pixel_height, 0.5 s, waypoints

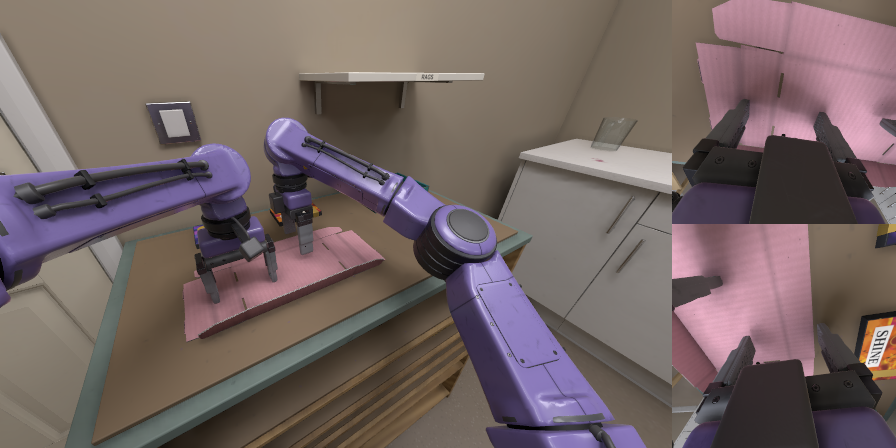R -89 318 461, 2 100 -4, -50 5 87, 91. L -171 331 329, 0 100 1, 87 0 50, 94. Base. Camera 353, 0 52 85, 100 0 0

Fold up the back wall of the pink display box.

R297241020500500500500 L245286011499500500501
